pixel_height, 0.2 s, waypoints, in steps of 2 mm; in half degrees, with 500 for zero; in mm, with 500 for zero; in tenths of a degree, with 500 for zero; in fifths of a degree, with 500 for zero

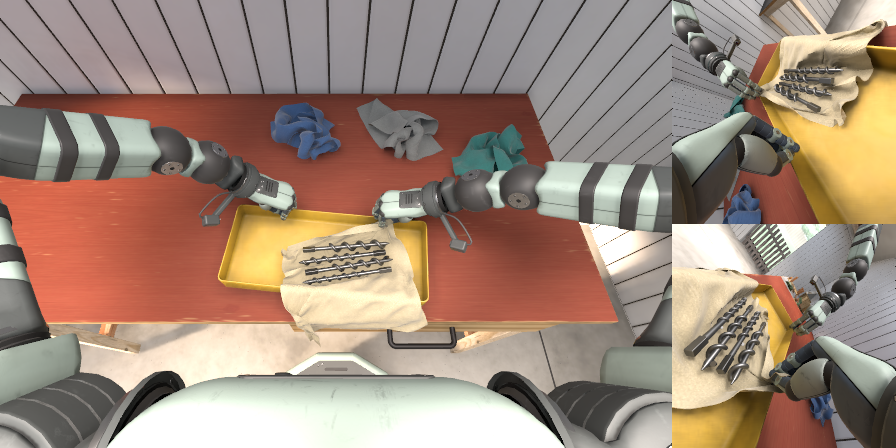R 98 596 320, -24 96 15, -97 -25 5, 0, tips 11 37 102, 18 40 105, 4 41 106, -11 38 102. L -114 598 342, 0 99 15, -100 -1 9, 0, tips 12 -41 100, 21 -42 106, 3 -39 104, -10 -42 102. Base. Head 0 62. Camera 1515, 0 88 47, 100 0 0

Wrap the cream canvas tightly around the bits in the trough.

R382218461500500500500t507531480i496476485m501486491r500500500 L281210460500500500500t498502501i500500500m500499501r500500500 B500500500 E501499
